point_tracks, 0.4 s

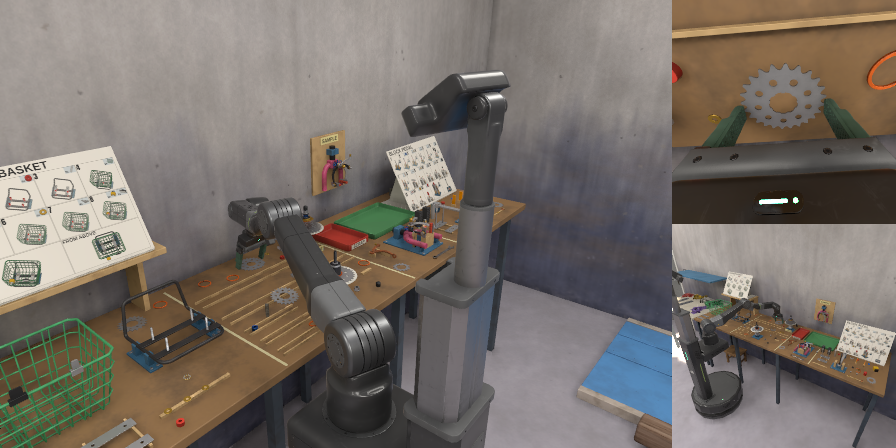R -310 131 1797, -21 82 54, -64 30 -71, 97. Base. Camera 812, -1 -93 -38
0: (253.4, 232.6, 1.733)
1: (261.3, 253.8, 1.839)
2: (236.5, 265.1, 1.756)
base: (0.000, 0.000, 0.000)

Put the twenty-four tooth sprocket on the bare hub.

0: (255.4, 222.3, 1.707)
1: (262.2, 245.0, 1.809)
2: (239.3, 255.0, 1.733)
